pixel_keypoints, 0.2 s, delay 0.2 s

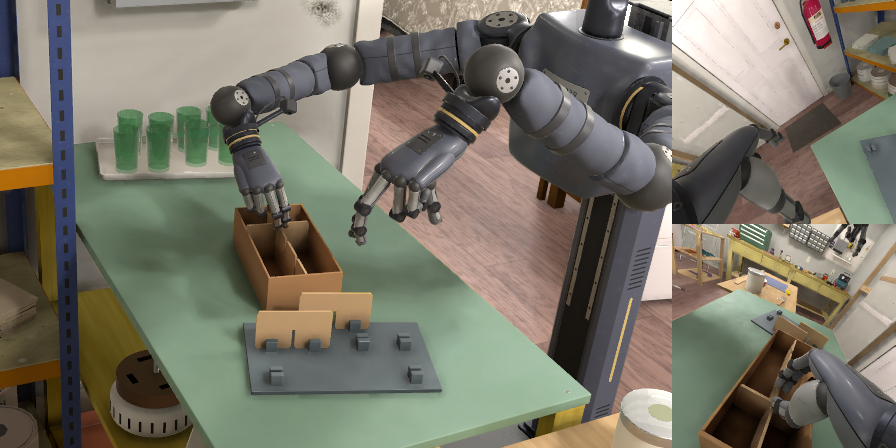R -105 -8 1905, 18 88 43, 34 36 -87, 13, tips 17 34 124, 23 61 125, 6 61 125, -10 40 66, -22 39 60. L 78 0 1345, -9 88 46, 85 -17 49, 96, tips 15 12 123, 23 -106 124, 6 -106 125, -10 -40 67, -22 -39 60. Base. Camera 1771, 9 -88 -46

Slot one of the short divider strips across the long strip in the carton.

R427409502438494504445504501t494494502i500499500m500500500r500500500l500500500 L570371499596488500521512500t500500500i500500500r500500500l500500500 B500500500
